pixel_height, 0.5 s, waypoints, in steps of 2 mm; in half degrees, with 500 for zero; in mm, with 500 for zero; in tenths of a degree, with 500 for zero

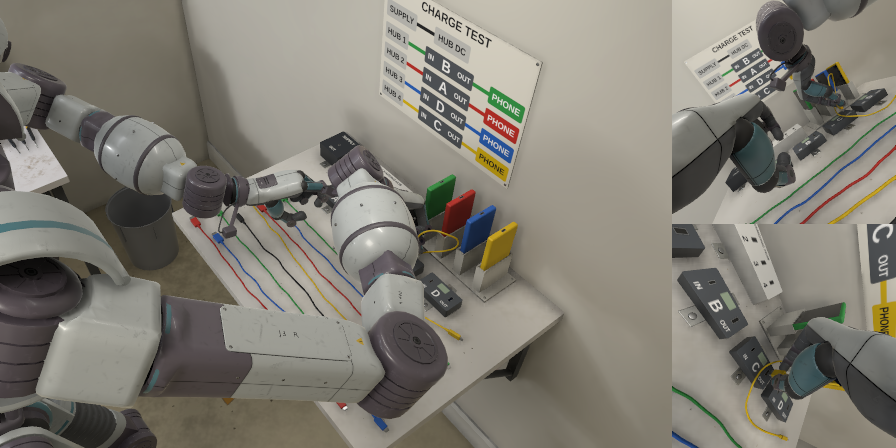R 168 1011 877, 30 84 -46, 69 14 70, 1, tips 28 42 153, 24 73 155, 9 54 83. L -56 982 967, 53 82 21, -77 57 -30, 13, tips 24 -35 133, 26 -82 135, 8 -54 93. Base. Camera 1882, 0 73 69, 100 0 0

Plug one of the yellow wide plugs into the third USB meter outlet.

R413250431501497500501t502518494i503483494m500500500 L311209450500500500499t500500500i500500500m500500500 B501500500
